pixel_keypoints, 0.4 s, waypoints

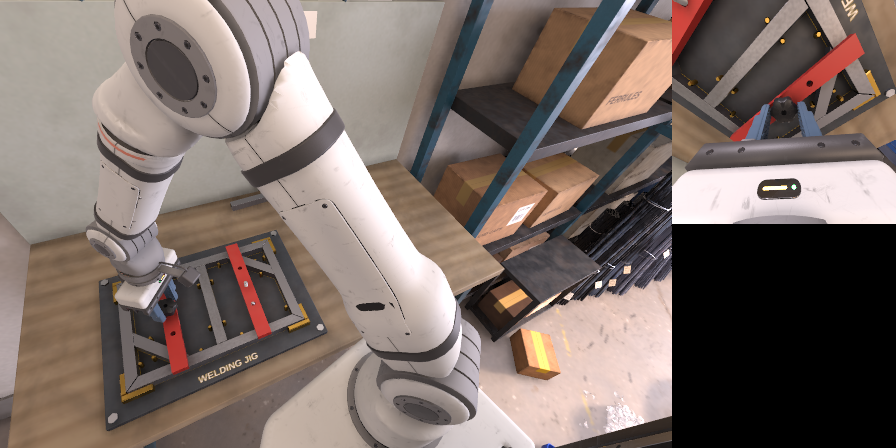R -340 162 634, -12 68 73, -15 71 -69, 38. Base. Camera 671, 12 -68 -73

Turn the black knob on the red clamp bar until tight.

R310569499335595507324646492 B500500500
